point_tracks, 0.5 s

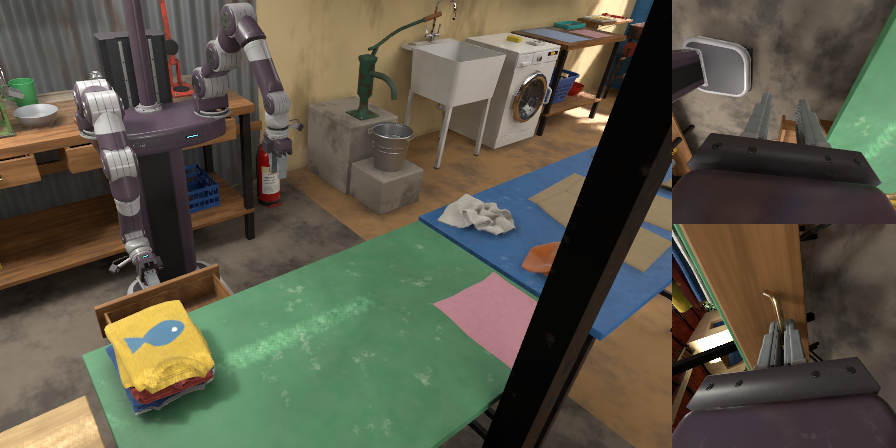R -539 209 1456, 50 78 -37, -31 56 77, 9. L -184 -166 1528, -5 84 54, 59 47 -66, 36. Base. Camera 1709, 6 -84 -55
0: (143.1, 260.0, 1.500)
1: (157.2, 290.0, 1.445)
2: (156.9, 294.3, 1.467)
10: (276.5, 135.4, 1.462)
11: (281.6, 174.3, 1.509)
12: (272.8, 167.4, 1.546)
base: (0.000, 0.000, 0.000)

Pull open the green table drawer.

0: (141.7, 257.4, 1.509)
1: (156.0, 287.8, 1.458)
2: (155.9, 290.8, 1.474)
10: (276.8, 135.4, 1.463)
11: (281.8, 174.3, 1.510)
12: (272.9, 167.4, 1.547)
